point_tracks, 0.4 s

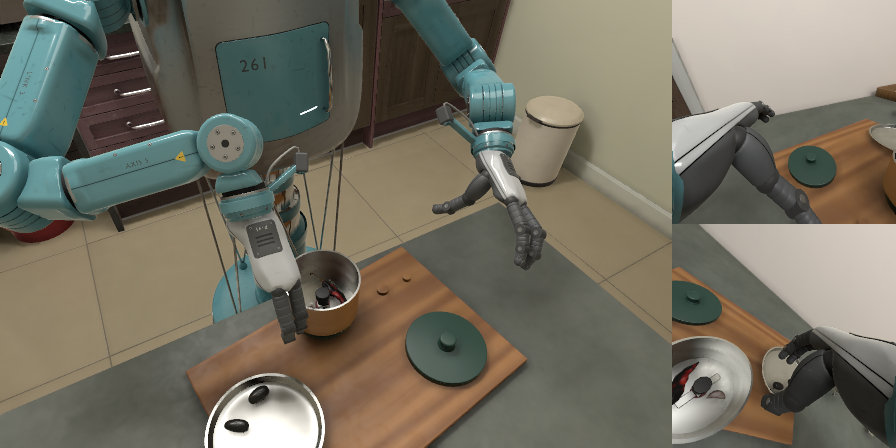R -71 109 594, 0 71 70, 37 65 -66, 62, tips 15 10 124, 24 85 125, 6 88 125. L 202 25 661, -45 87 21, -52 -45 73, 96, tips 15 36 107, 21 -129 107, 4 -130 108. Base. Camera 633, 0 -71 -70
0: (273.9, 243.2, 0.510)
1: (273.6, 281.5, 0.621)
2: (291.5, 328.8, 0.567)
3: (0.015, 0.010, 0.124)
4: (0.024, 0.085, 0.125)
5: (0.006, 0.088, 0.125)
10: (513.6, 167.5, 0.636)
11: (443.3, 222.2, 0.703)
12: (501.4, 259.3, 0.619)
13: (0.015, 0.036, 0.107)
14: (0.021, -0.129, 0.107)
15: (0.004, -0.130, 0.108)
base: (0.000, 0.000, 0.000)

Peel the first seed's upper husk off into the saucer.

0: (228.9, 311.8, 0.477)
1: (244.9, 348.1, 0.579)
2: (243.9, 384.3, 0.544)
3: (0.015, 0.026, 0.124)
4: (0.024, 0.066, 0.125)
5: (0.006, 0.069, 0.125)
10: (513.6, 167.6, 0.636)
11: (443.4, 222.2, 0.703)
12: (501.5, 259.3, 0.619)
13: (0.016, 0.037, 0.106)
